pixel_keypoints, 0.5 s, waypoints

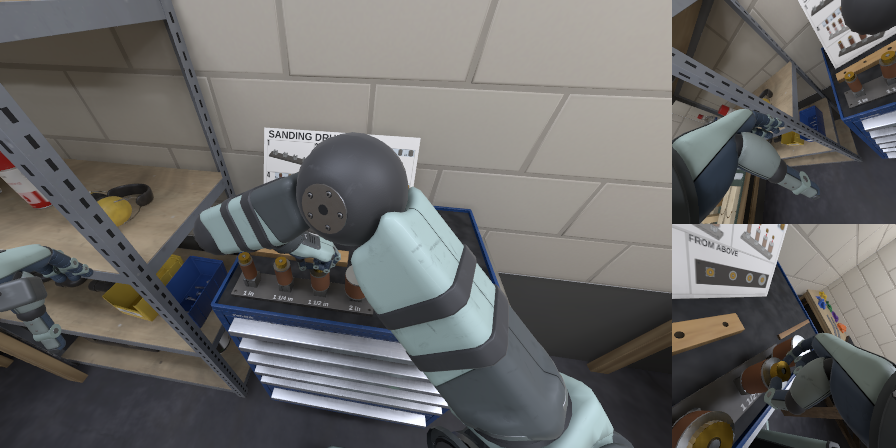R -36 96 550, 0 74 67, 99 -9 9, 12, tips 14 22 91, 14 55 92, 6 38 53, -8 35 47. L -318 95 303, 0 72 69, 39 64 -66, 81, tips 13 10 103, 18 -89 104, 3 -89 105, -11 -90 102. Base. Camera 549, 0 -73 -68

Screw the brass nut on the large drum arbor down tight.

R479505501476573484489557517t499494500i499506499m500500502r500500502 L141511506220677499246570501 B500500500
